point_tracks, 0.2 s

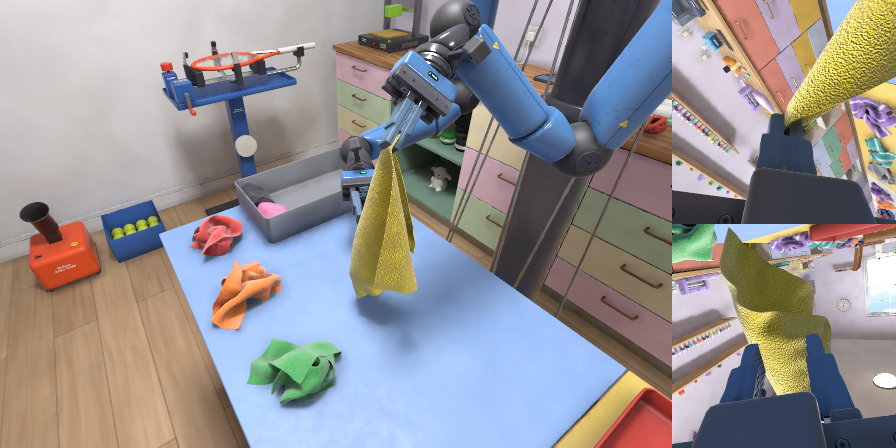R 70 -18 751, 10 72 -69, 99 -8 6, 35. L 79 -117 521, -47 85 -22, 81 52 26, 2. Base. Camera 607, -3 -79 -62
0: (360.4, 177.4, 0.833)
1: (355.8, 215.4, 0.749)
2: (382.5, 213.3, 0.752)
10: (425.9, 76.1, 0.548)
11: (396.5, 145.0, 0.524)
12: (384.5, 136.1, 0.518)
base: (0.000, 0.000, 0.000)

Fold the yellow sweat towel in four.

0: (360.5, 177.4, 0.833)
1: (355.9, 215.4, 0.749)
2: (382.6, 213.3, 0.752)
10: (421.2, 76.2, 0.549)
11: (393.8, 144.8, 0.523)
12: (381.8, 137.4, 0.520)
